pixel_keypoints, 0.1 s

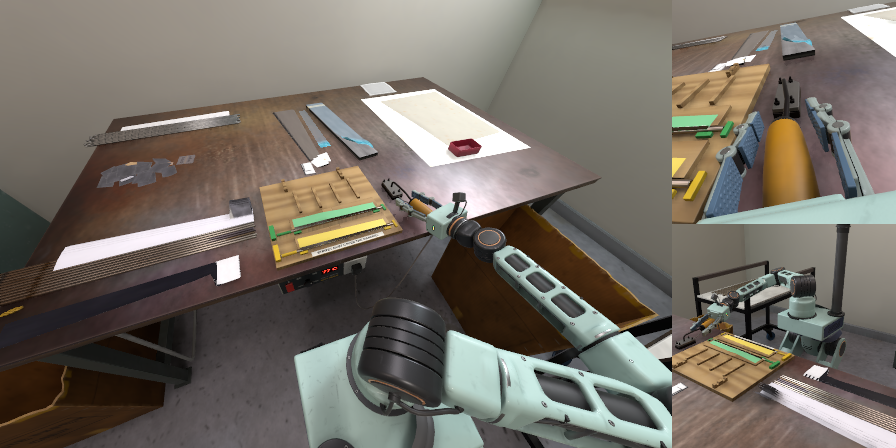R 247 -83 759, -46 -48 75, 87 -43 26, 58. Base. Head -18 50. Camera 1368, 0 -64 -77

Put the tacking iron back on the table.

R601480477563463480582449480 B500500500
